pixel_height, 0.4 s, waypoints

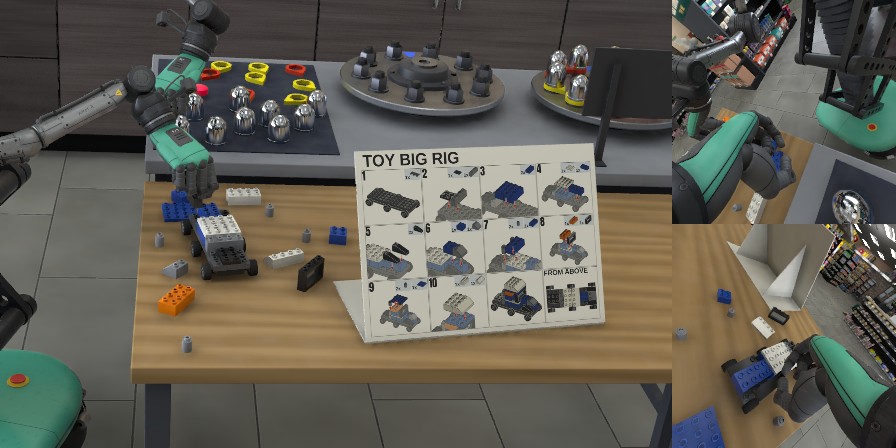R -171 881 1768, 11 99 -3, 77 -11 -63, 0, tips 18 36 106, 19 55 108, 6 43 70, -10 41 62, -21 40 56. L -255 848 2020, -1 100 1, 52 -1 85, 5, tips 18 -32 106, 18 -61 108, 7 -43 74, -10 -41 66, -22 -39 60. Base. Camera 969, 4 46 89, 100 -8 0

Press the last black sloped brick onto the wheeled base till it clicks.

R195199082500500500500t500502500i500497498m500500500r500500500l500500500 L167122121499500501499t500500500i500501500m500500500r500500499l500500499
